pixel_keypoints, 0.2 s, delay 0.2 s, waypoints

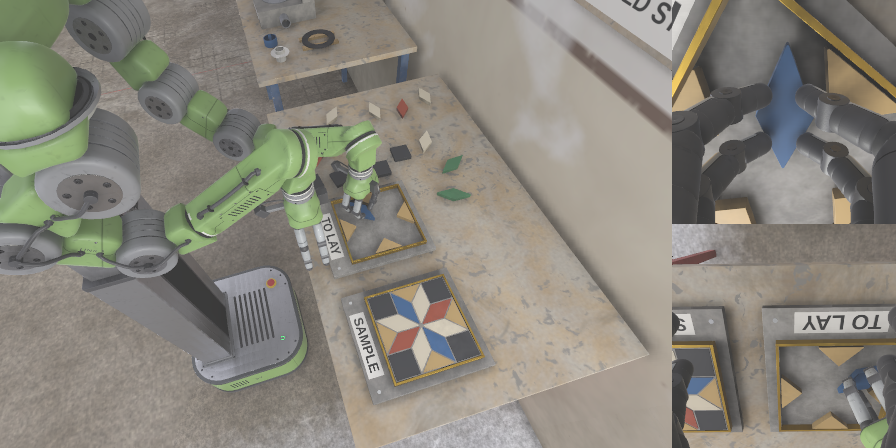R -60 23 799, 6 55 83, -28 -79 54, 126, tips 18 -74 147, 18 74 147, -18 74 147, -18 -74 147. L 70 -47 1012, 6 55 83, 63 -67 39, 14, tips 19 14 146, 18 -15 147, -18 -16 147, -18 17 147. Base. Camera 867, -6 -55 -83

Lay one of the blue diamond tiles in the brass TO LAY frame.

R464466500480555500465476500 L527426498529466494524471501t500495498i500511496m500511496r500487495 B500500500
